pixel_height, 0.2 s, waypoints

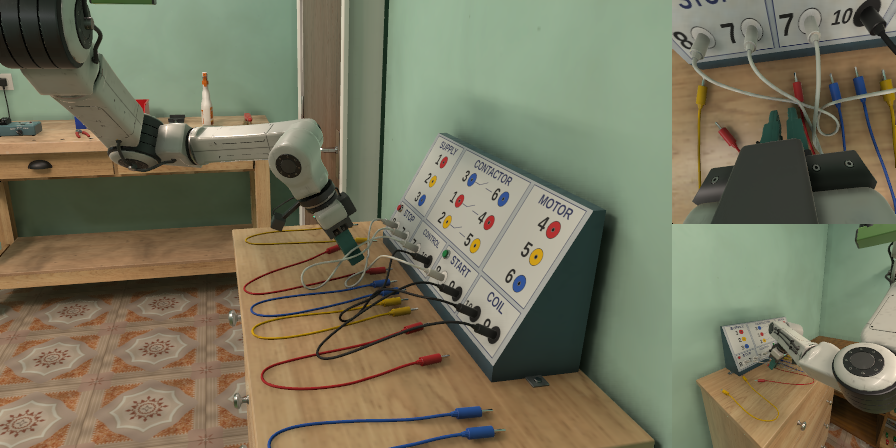R 37 418 1011, 48 87 13, 27 0 -96, 13. Base. Camera 451, 0 33 94, 100 -1 0

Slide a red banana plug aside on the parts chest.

R365257033500500500505 B500500500
